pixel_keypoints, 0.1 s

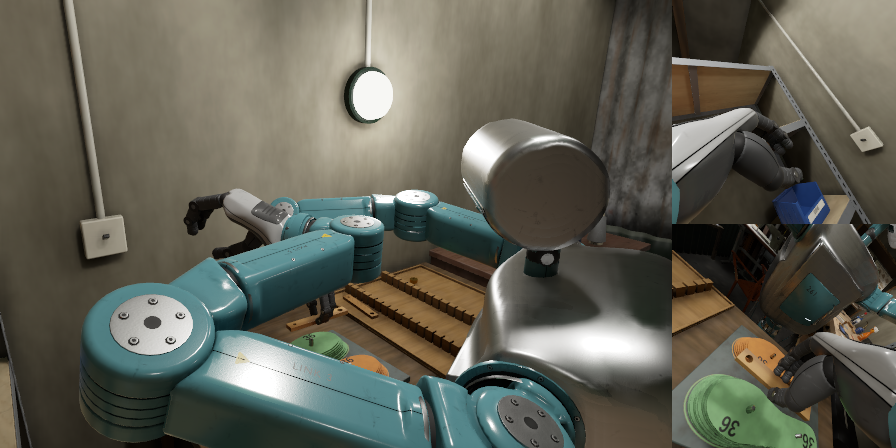R -37 191 991, 1 96 29, 57 23 -79, 17, tips 15 30 124, 24 62 125, 6 62 125. L -178 21 663, -75 41 51, 58 79 22, 31, tips 15 -24 124, 24 -70 125, 6 -70 125. Base. Camera 614, 0 -95 -30

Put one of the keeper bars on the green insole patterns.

R480554500479630494484636506t501515495i499494498m499493497 L431465500386543501361497500t500500500i500500500m500500500 B514488549
